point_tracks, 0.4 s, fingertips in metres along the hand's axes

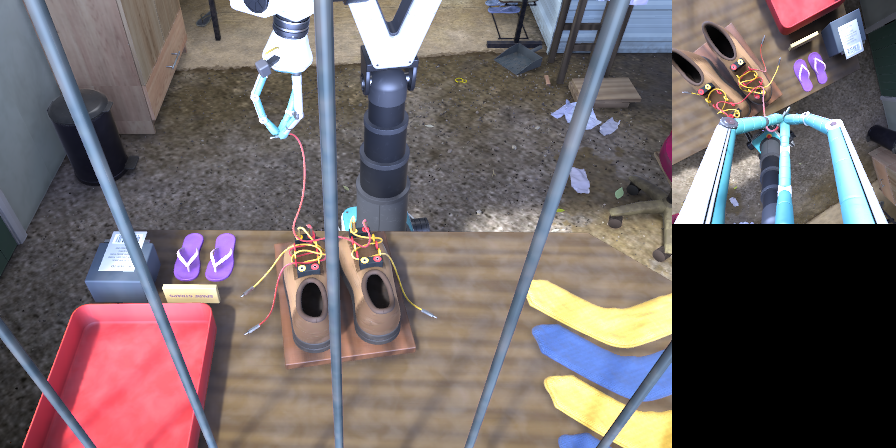R -106 -178 1127, -15 70 69, -54 -65 54, 1, tips 0 -8 199, 5 4 199, -4 4 199. Base. Camera 1835, -2 -69 -72
0: (284.9, 73.9, 1.044)
1: (282.0, 132.6, 1.121)
2: (276.6, 126.4, 1.133)
3 thumb: (0.000, -0.008, 0.199)
4 index: (0.005, 0.004, 0.199)
5 middle: (-0.004, 0.004, 0.199)
base: (0.000, 0.000, 0.000)

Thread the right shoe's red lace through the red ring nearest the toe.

0: (326.1, 81.9, 1.098)
1: (331.5, 135.6, 1.180)
2: (323.3, 132.1, 1.188)
3 thumb: (0.000, -0.001, 0.197)
4 index: (-0.003, -0.001, 0.196)
5 middle: (0.004, -0.002, 0.196)
